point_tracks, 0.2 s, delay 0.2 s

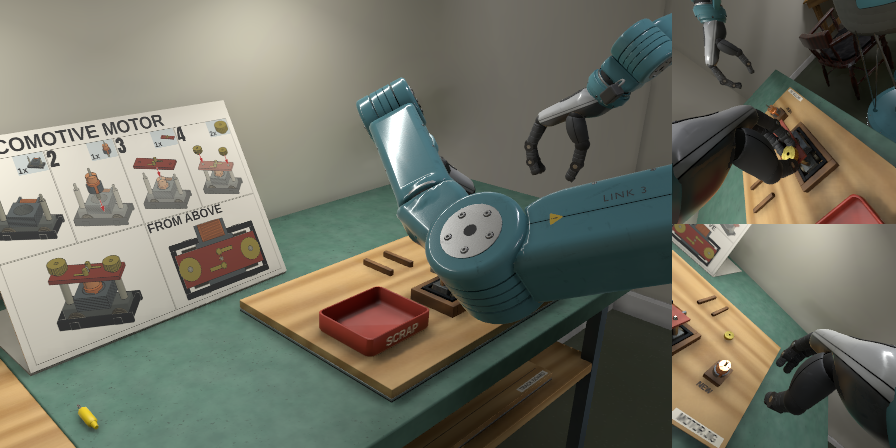R 353 -88 1073, -1 93 36, -68 -27 68, 41, tips 15 19 124, 24 75 125, 7 75 125. L 154 28 932, -2 93 36, -76 22 -61, 15, tips 14 -32 123, 26 -62 125, 6 -62 124. Base. Camera 472, 1 -93 -36
0: (563.5, 93.9, 1.030)
1: (570.8, 172.6, 1.052)
2: (536.4, 164.4, 1.094)
3: (0.015, 0.019, 0.124)
4: (0.024, 0.075, 0.125)
5: (0.007, 0.075, 0.125)
10: (451.2, 160.2, 0.889)
11: (436.1, 245.9, 0.922)
12: (452.6, 239.9, 0.943)
13: (0.014, -0.032, 0.123)
14: (0.026, -0.062, 0.125)
15: (0.006, -0.062, 0.124)
base: (0.000, 0.000, 0.000)

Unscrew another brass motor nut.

0: (563.5, 94.0, 1.030)
1: (570.7, 172.6, 1.052)
2: (536.6, 164.4, 1.094)
3: (0.015, 0.018, 0.124)
10: (451.1, 160.7, 0.890)
11: (444.2, 246.1, 0.923)
12: (444.8, 240.8, 0.942)
13: (0.020, -0.065, 0.108)
14: (0.021, -0.044, 0.117)
15: (0.005, -0.045, 0.116)
